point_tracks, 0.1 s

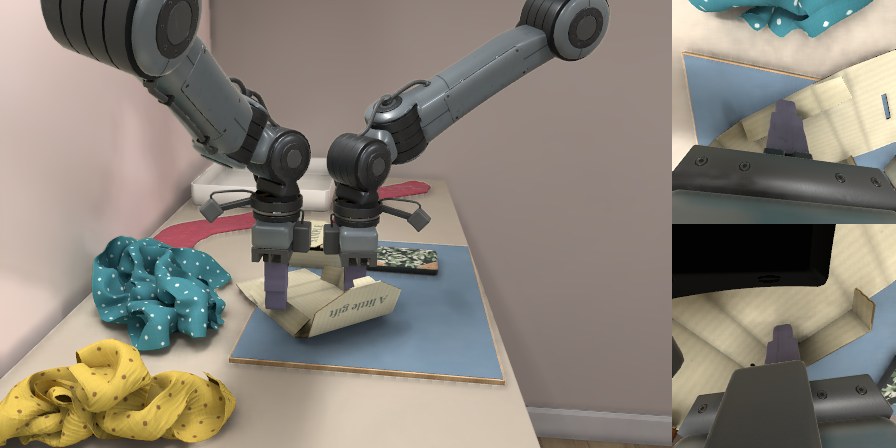R 26 112 916, -3 95 32, -7 -32 94, 0. L -84 106 880, -3 95 31, 10 -31 95, 0. Base. Camera 422, 3 -95 -32
0: (355.8, 222.2, 0.878)
1: (353.4, 303.1, 0.907)
2: (352.1, 297.1, 0.926)
10: (275.6, 217.1, 0.842)
11: (276.6, 295.7, 0.889)
12: (274.0, 301.7, 0.870)
base: (0.000, 0.000, 0.000)

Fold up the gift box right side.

0: (355.5, 228.0, 0.881)
1: (352.9, 308.5, 0.909)
2: (351.5, 302.4, 0.928)
10: (265.4, 210.4, 0.830)
11: (267.3, 290.0, 0.878)
12: (264.3, 296.4, 0.858)
